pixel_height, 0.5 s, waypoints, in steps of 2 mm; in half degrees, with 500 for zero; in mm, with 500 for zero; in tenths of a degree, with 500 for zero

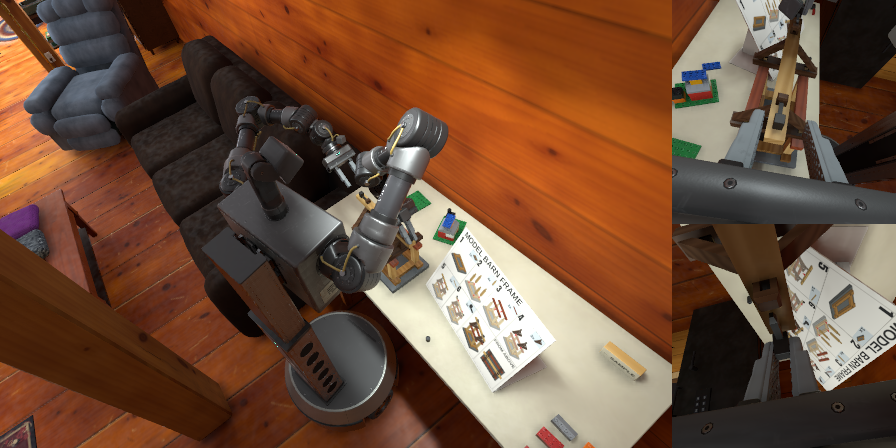R 43 1048 743, 32 82 -47, 83 0 56, 13. L -129 1011 1000, 46 58 -67, -83 1 -56, 41. Base. Camera 2105, -15 77 62, 98 19 0

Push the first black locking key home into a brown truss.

R410237528500500500488 L353179546500500500500 B500500500
